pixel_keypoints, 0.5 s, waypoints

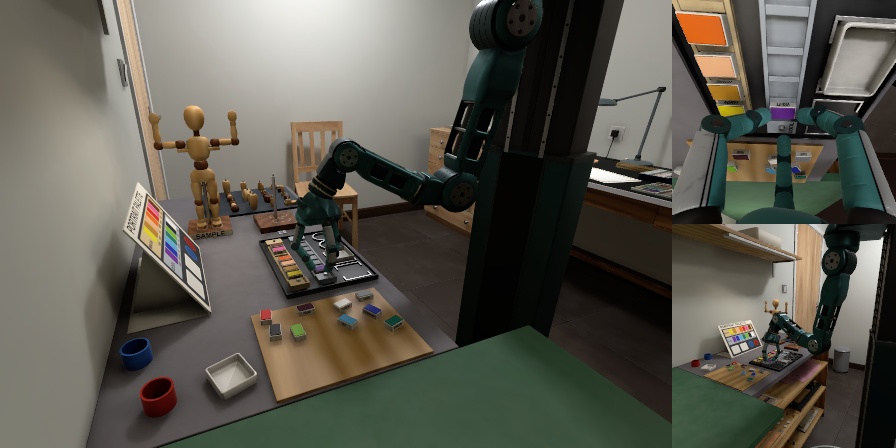R -28 87 802, 10 98 17, 99 -8 -11, 35, tips 0 -27 152, 22 13 152, -22 12 152. Base. Camera 1215, -1 -93 -37

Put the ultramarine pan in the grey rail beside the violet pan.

R481468490474550492501547491t500500500i501501500m499501500 B500500500
